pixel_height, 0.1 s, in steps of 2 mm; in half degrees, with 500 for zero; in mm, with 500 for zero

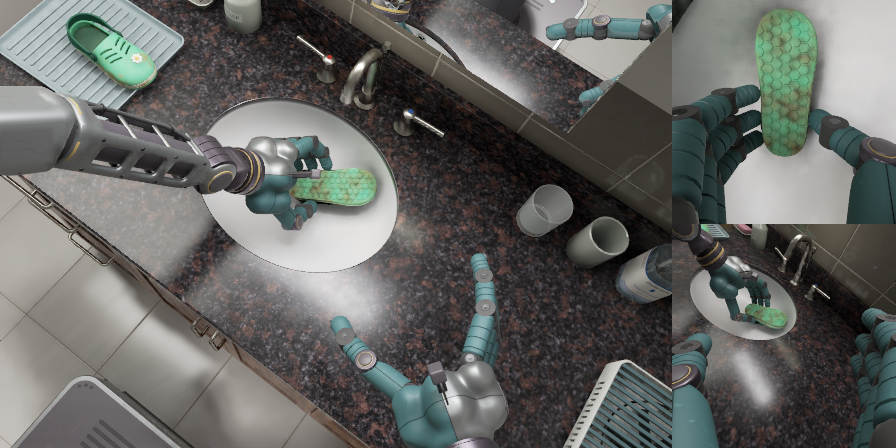R 203 868 191, -15 41 90, 92 -28 29, 202, tips 0 -119 232, 37 116 235, 0 116 235, -37 116 235. L 49 1155 523, 52 80 28, 1 33 -94, 64, tips 0 49 232, 37 -44 235, 0 -43 235, -37 -42 235. Camera 1911, 9 93 35, 100 -9 0

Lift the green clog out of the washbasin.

R412306521500500500500 L308183378500500500485t500500500i500500500m500501500r500504500
